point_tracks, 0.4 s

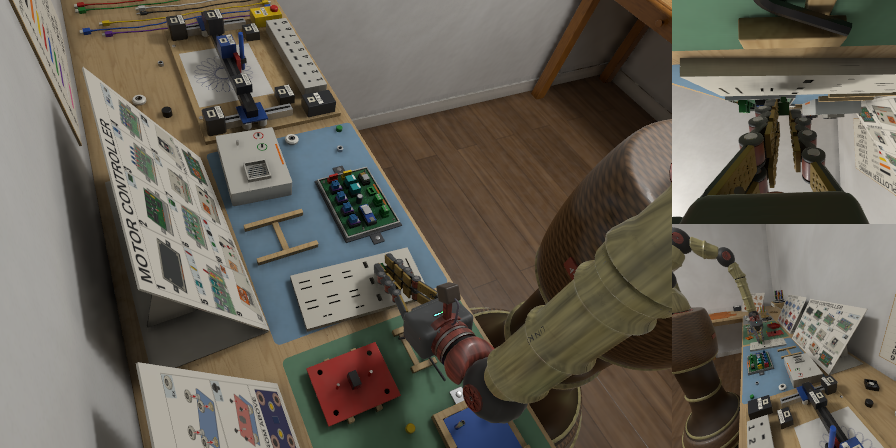R 90 83 822, -43 -48 76, -90 30 -32, 10. Base. Camera 755, 10 -58 -81
0: (425.3, 313.0, 0.730)
1: (393.6, 267.3, 0.826)
2: (378.7, 272.9, 0.817)
base: (0.000, 0.000, 0.000)

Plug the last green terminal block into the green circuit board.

0: (424.7, 319.3, 0.738)
1: (391.1, 271.3, 0.829)
2: (380.8, 275.2, 0.822)
